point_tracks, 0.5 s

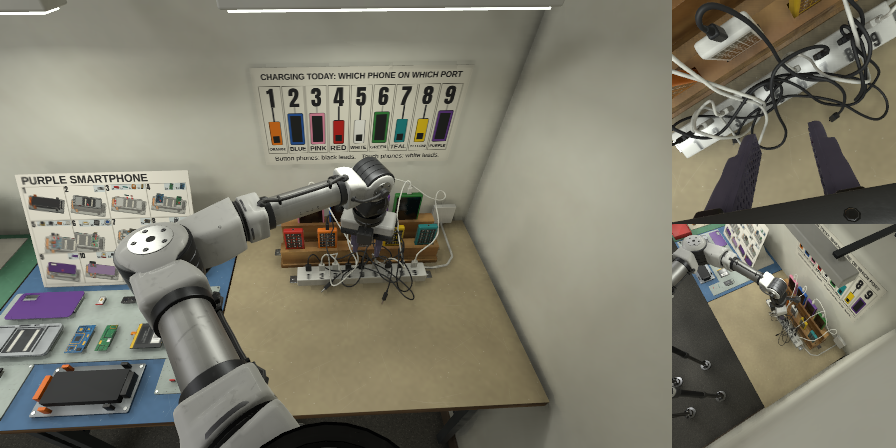R 72 58 760, 3 63 78, 96 19 -19, 41. Base. Head -3 44. Camera 725, 0 -72 -69
0: (367.9, 214.9, 0.666)
1: (352.8, 245.0, 0.765)
2: (378.0, 250.1, 0.754)
base: (0.000, 0.000, 0.000)
head: (-0.047, 0.767)

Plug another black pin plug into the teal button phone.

0: (399.4, 232.0, 0.741)
1: (375.5, 271.5, 0.797)
2: (399.9, 280.2, 0.778)
